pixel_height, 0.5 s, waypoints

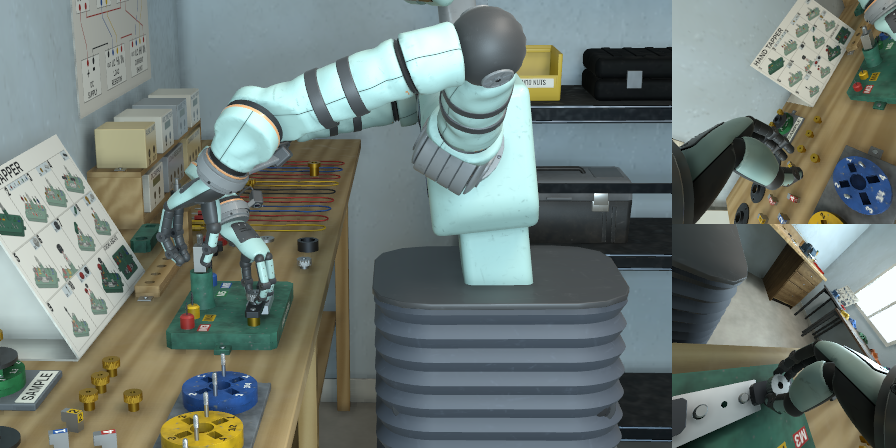R -133 551 1662, 0 100 1, 58 1 -82, 22, tips 13 20 105, 20 55 105, 5 56 105. L -186 400 1361, 0 100 0, 92 0 -39, 19, tips 13 -23 105, 20 -55 105, 5 -55 105. Base. Camera 617, 0 26 97, 100 1 0

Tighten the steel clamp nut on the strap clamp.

R255292066500551501482t502524492i498487496m500490495 L193255217500500500501t500500500m500499500 B500500500
